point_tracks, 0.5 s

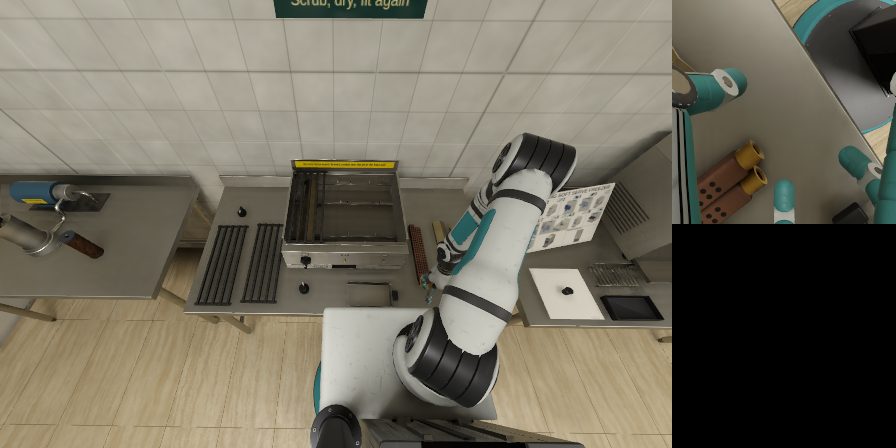R 402 268 979, 12 74 66, -99 7 10, 90, tips 0 -53 146, 111 -36 131, 31 43 147, -31 43 147, -112 -37 130. Base. Camera 1044, 0 -54 -84
0: (443.8, 273.2, 0.900)
1: (453.3, 291.4, 0.974)
2: (423.9, 292.6, 0.985)
3: (0.000, -0.053, 0.146)
4: (0.111, -0.036, 0.131)
5: (0.031, 0.043, 0.147)
6: (-0.031, 0.043, 0.147)
7: (-0.112, -0.037, 0.130)
base: (0.000, 0.000, 0.000)

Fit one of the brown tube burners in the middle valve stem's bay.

0: (439.4, 276.8, 0.937)
1: (448.9, 294.0, 1.011)
2: (420.6, 295.2, 1.022)
3: (0.000, -0.053, 0.147)
4: (0.113, -0.036, 0.129)
7: (-0.113, -0.037, 0.129)
